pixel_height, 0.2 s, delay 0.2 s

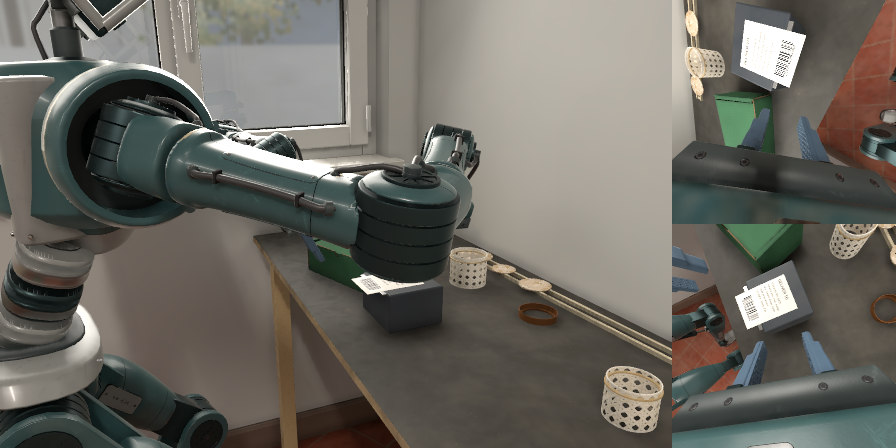R 133 293 803, -9 89 45, 98 1 19, 50. L -20 319 921, 43 88 20, -80 47 -37, 40. Base. Camera 454, -1 29 96, 100 2 0

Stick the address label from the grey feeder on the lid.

R420253160500500500500 L328246134500500500500 B477512463
